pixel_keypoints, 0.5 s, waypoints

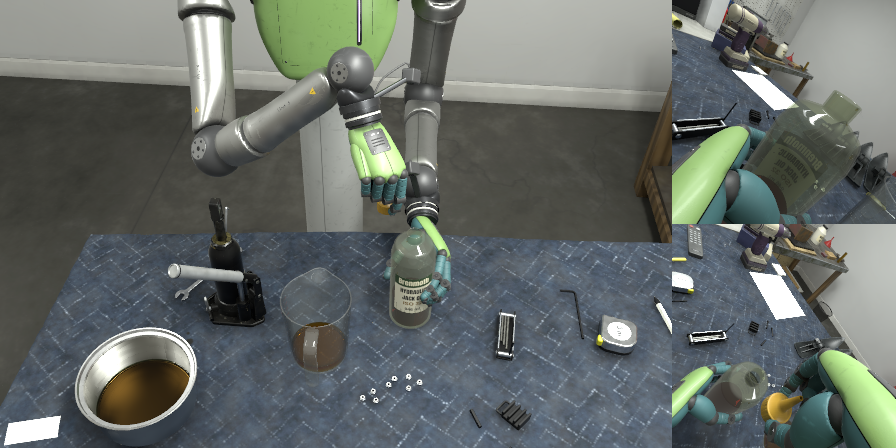R 83 -38 1121, 1 72 69, 43 62 -65, 14, tips 17 27 124, 16 68 125, 6 45 63, -10 43 56, -22 42 51. L 127 106 1205, -59 77 -27, -76 -40 51, 65, tips 18 -9 124, 20 -91 126, 5 -88 125, -12 -92 121, -27 -91 109. Camera 1006, -2 -73 -69

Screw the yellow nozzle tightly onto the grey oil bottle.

R581407488572487484580496493t501531488i505467486m500500500r500499500l501499501 L605510500553574497586601503t497462492i500512501m499514498r500505501l500502501
